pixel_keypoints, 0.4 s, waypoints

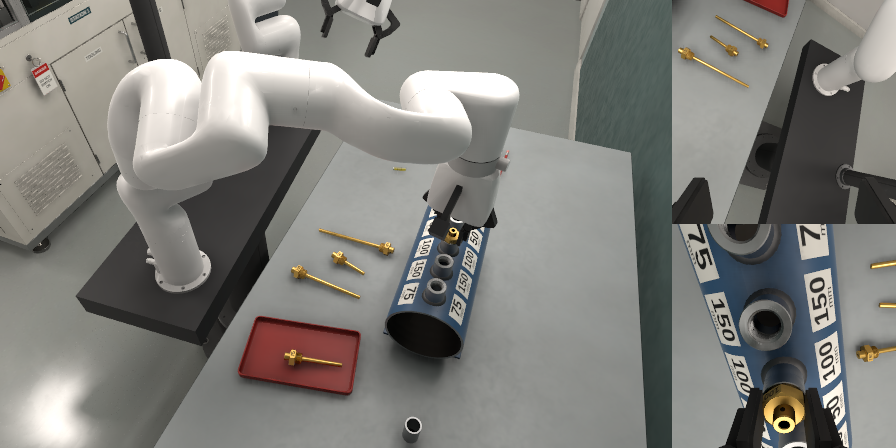R 206 6 822, 0 67 74, -84 -40 37, 28. L 24 -368 948, -37 89 27, -91 -30 -28, 89. Camera 818, 0 -68 -73

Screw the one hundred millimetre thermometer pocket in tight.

R631426501634516495599491505
